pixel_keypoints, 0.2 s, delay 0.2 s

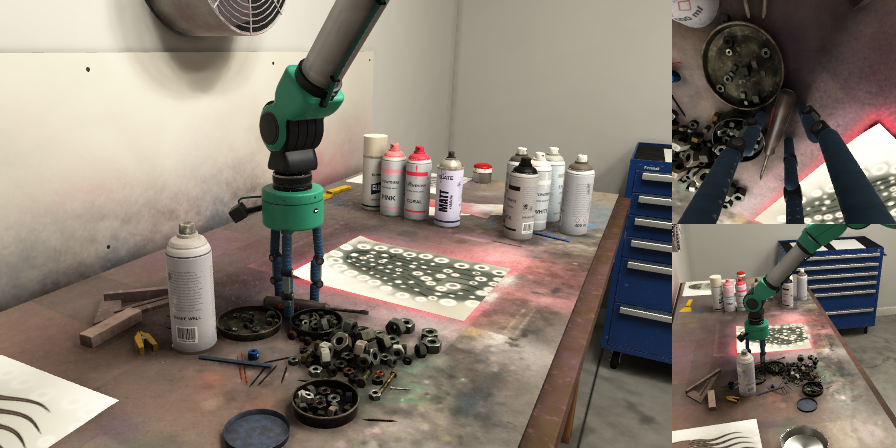R -71 130 986, -1 96 29, -77 -19 61, 56. Camera 433, 1 -96 -29

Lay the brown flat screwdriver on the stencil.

R457512500467617510448606491
